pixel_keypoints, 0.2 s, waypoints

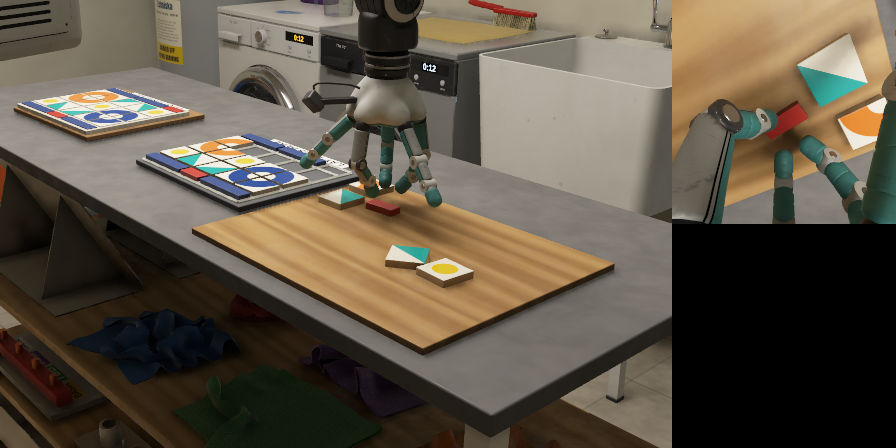R 66 -55 1228, -1 93 36, 68 -26 68, 29, tips 0 -22 146, 113 -36 129, 13 18 146, -14 18 147, -113 -36 129. Base. Camera 436, 1 -93 -36

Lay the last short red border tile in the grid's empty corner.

R549328506534462505559449506t500500500i500500500m500500500r500500500l500500500
